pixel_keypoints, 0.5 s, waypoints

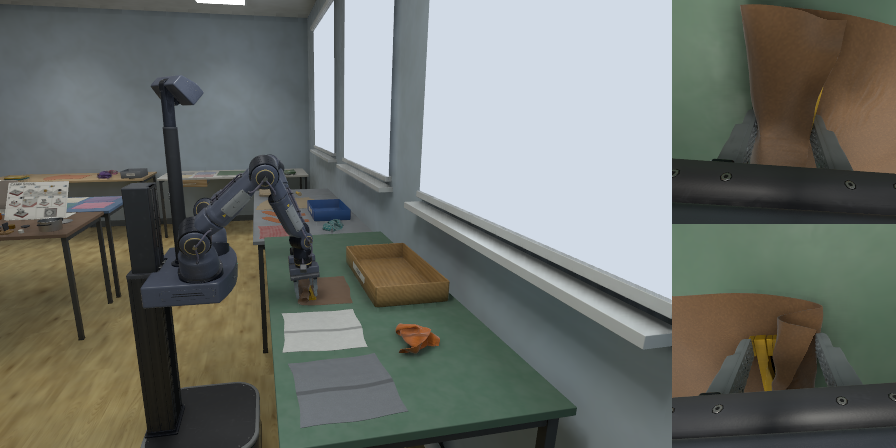R -115 273 1587, 7 95 29, -98 12 -16, 60. L -136 250 1725, 8 99 11, 98 -10 17, 48. Base. Camera 688, 0 -97 -25

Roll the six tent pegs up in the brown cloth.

R470560502 L465545500473585499460588501 B500500500
